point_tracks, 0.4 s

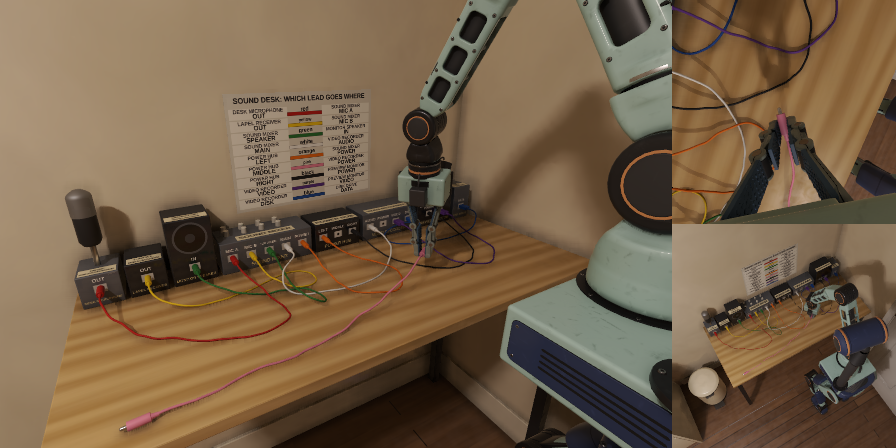R 198 52 828, 11 87 49, 88 15 -45, 12. Base. Camera 437, -2 -93 -36
0: (423.0, 198.6, 0.769)
1: (415.6, 244.9, 0.835)
2: (429.4, 247.3, 0.821)
base: (0.000, 0.000, 0.000)

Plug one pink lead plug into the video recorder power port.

0: (414.3, 189.6, 0.825)
1: (407.4, 234.0, 0.888)
2: (415.8, 234.5, 0.884)
